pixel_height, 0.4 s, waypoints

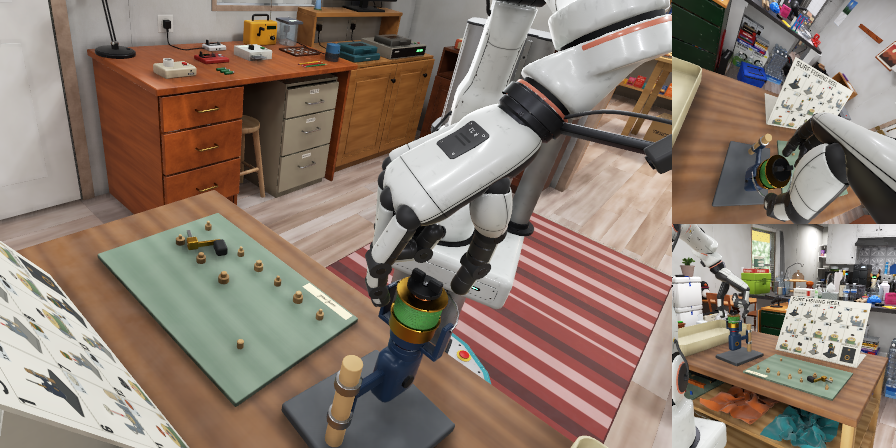R 142 308 386, 8 99 7, -96 10 -25, 47, tips 21 19 176, 21 114 178, 9 62 105, -14 57 94, -30 55 84. Base. Camera 520, 8 53 84, 99 -15 0

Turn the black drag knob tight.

R426270233495500505499t500500500i500500500m500500499r500500499l500500500 B500500500
